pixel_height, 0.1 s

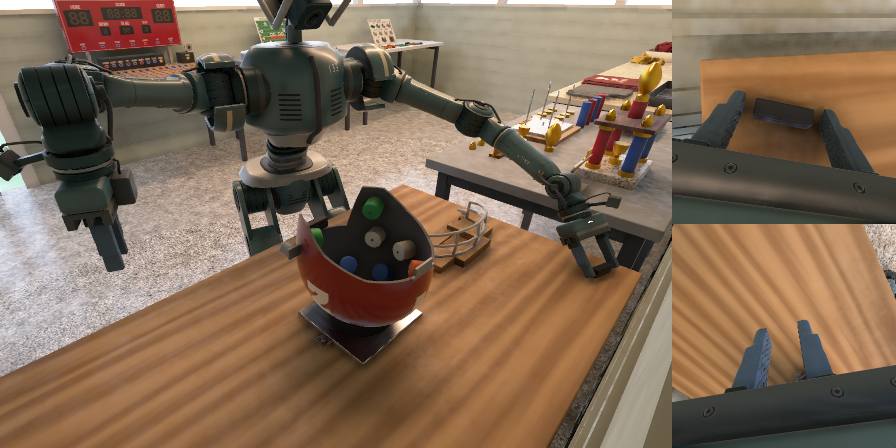R -300 299 424, -1 100 0, -33 -1 94, 28. L 614 540 707, 30 70 -65, -90 0 -43, 74. Base. Camera 556, 0 51 86, 100 0 0

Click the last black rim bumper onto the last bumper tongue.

R115253257 L600267016500500500460
